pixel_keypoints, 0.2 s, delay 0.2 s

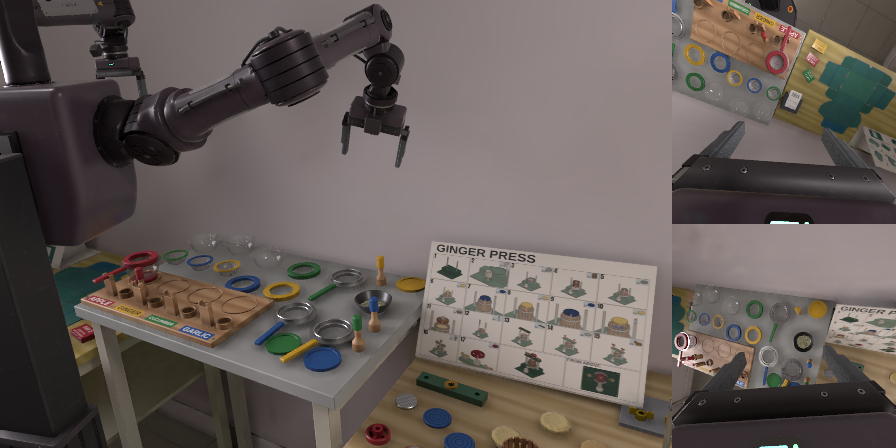R 78 -152 1165, -8 74 67, 95 26 -18, 110. L -588 -337 1486, 7 94 34, -97 -2 26, 110. Base. Camera 636, -7 -94 -33

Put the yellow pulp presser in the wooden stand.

R546384536505442520561459543 L281252501270320501310318501 B500500500
